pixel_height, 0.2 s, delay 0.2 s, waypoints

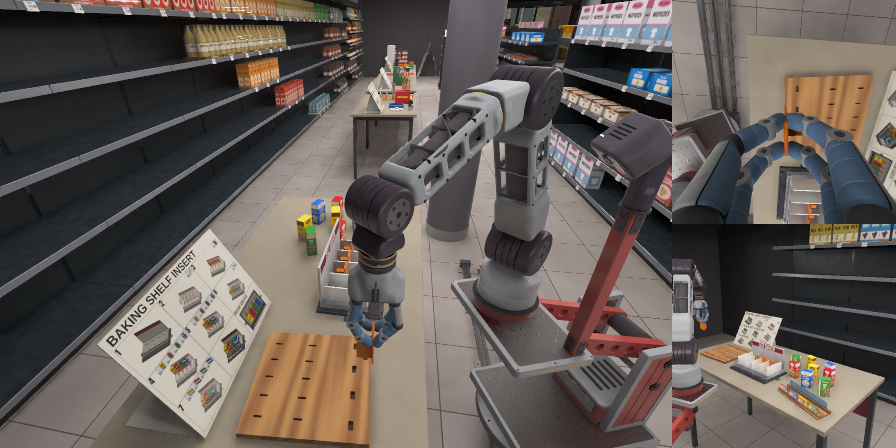R 52 476 445, -1 100 -1, -99 -1 11, 0, tips 19 -4 146, 18 9 146, -18 8 146, -18 -5 146. Base. Camera 747, -2 49 87, 100 4 0

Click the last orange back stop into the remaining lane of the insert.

R405299283501499499501t500530478i500456465m500457467r500542465 B500500500
